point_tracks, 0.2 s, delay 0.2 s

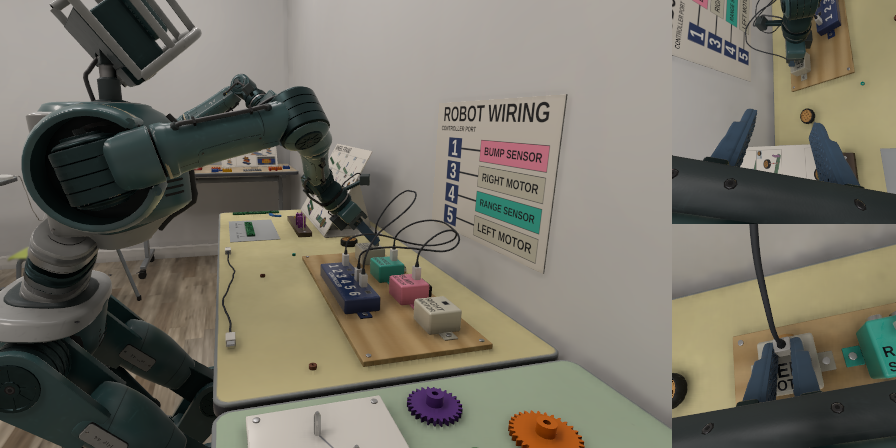R 91 36 1075, 65 68 35, 26 24 -94, 15. L -140 -258 1212, 64 71 -28, -68 70 22, 56. Base. Camera 359, 1 -97 -24
0: (340.6, 204.1, 1.033)
1: (369.1, 235.4, 1.091)
2: (373.8, 239.1, 1.059)
10: (260.5, 105.0, 1.246)
11: (277.0, 141.8, 1.221)
12: (294.4, 121.8, 1.204)
base: (0.000, 0.000, 0.000)

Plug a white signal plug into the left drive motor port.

0: (341.3, 202.7, 1.033)
1: (370.1, 235.2, 1.085)
2: (372.8, 237.3, 1.066)
10: (260.9, 105.0, 1.247)
11: (277.4, 141.8, 1.221)
12: (294.8, 121.8, 1.204)
